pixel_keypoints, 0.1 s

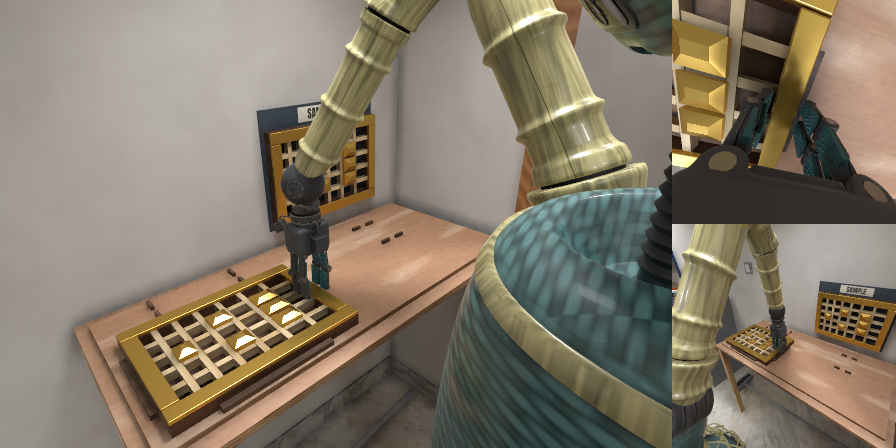R -55 130 885, 4 91 41, 75 -30 58, 39. Camera 533, -3 -91 -41

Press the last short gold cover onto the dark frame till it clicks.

R470500490456588477491563504
